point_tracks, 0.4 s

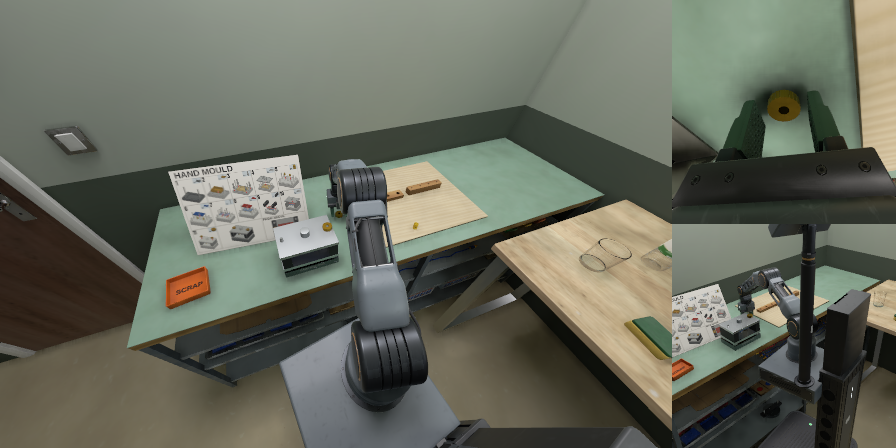R 13 -53 947, 0 67 74, 99 -8 8, 46. Base. Head -28 48. Camera 696, 0 -67 -74
0: (338.4, 187.8, 0.858)
1: (330.3, 211.1, 0.944)
2: (345.9, 209.8, 0.949)
base: (0.000, 0.000, 0.000)
head: (-0.489, 0.836)

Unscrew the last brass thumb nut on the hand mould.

0: (337.1, 176.3, 0.791)
1: (328.7, 200.4, 0.885)
2: (345.2, 203.2, 0.875)
